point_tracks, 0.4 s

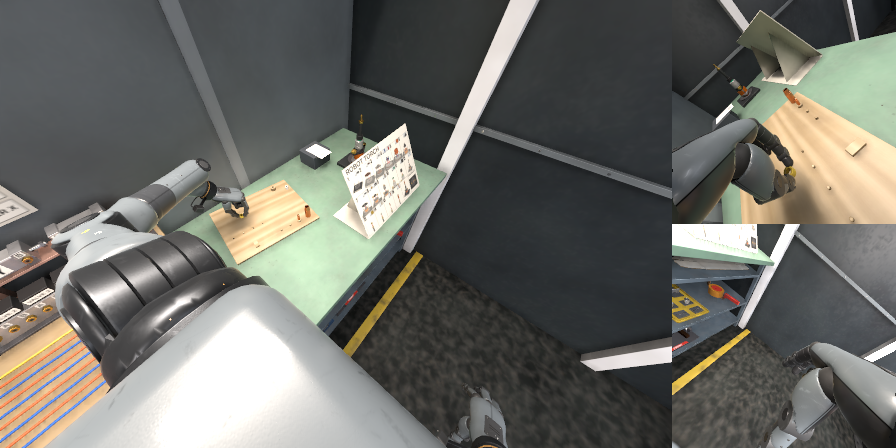R 305 459 543, -1 62 79, 64 -60 47, 96, tips 17 -13 122, 29 106 123, 6 107 125, -18 107 121. L -369 -40 865, -1 62 79, -85 41 -33, 1, tips 16 -34 123, 25 -60 125, 6 -44 68, -13 -41 61. Base. Head 40 52. Camera 1544, 0 -62 -78
0: (487.9, 415.5, 0.448)
1: (451.4, 437.7, 0.516)
2: (469.6, 389.7, 0.571)
3: (0.017, -0.013, 0.122)
4: (0.029, 0.106, 0.123)
5: (0.006, 0.107, 0.125)
6: (-0.018, 0.107, 0.121)
10: (228.3, 189.8, 0.771)
11: (236.8, 213.7, 0.862)
12: (242.3, 211.5, 0.869)
13: (0.016, -0.034, 0.123)
14: (0.025, -0.060, 0.125)
15: (0.006, -0.044, 0.068)
16: (-0.013, -0.041, 0.061)
base: (0.000, 0.000, 0.000)
head: (0.698, 0.900)

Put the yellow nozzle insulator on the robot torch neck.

0: (487.9, 415.4, 0.449)
1: (451.5, 437.5, 0.516)
2: (469.6, 389.5, 0.571)
4: (0.029, 0.106, 0.124)
10: (231.2, 168.1, 0.694)
11: (240.3, 196.3, 0.787)
12: (246.2, 195.4, 0.789)
13: (0.017, -0.040, 0.122)
14: (0.024, -0.054, 0.123)
